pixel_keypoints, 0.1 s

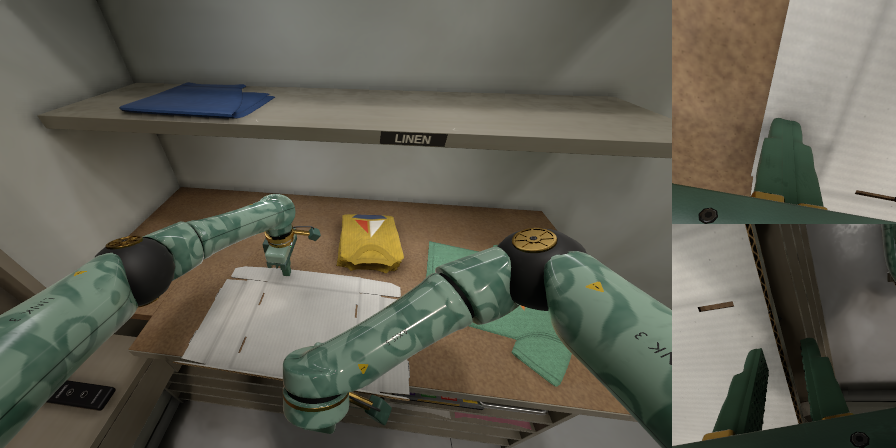R -13 301 484, 5 54 84, -14 84 -53, 26. L -137 131 725, 0 76 64, -14 64 -76, 0. Base. Head 6 40. Camera 582, 0 -76 -64

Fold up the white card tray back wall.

R486736503494721499490757505 L444524505449575504451566504 B500500500
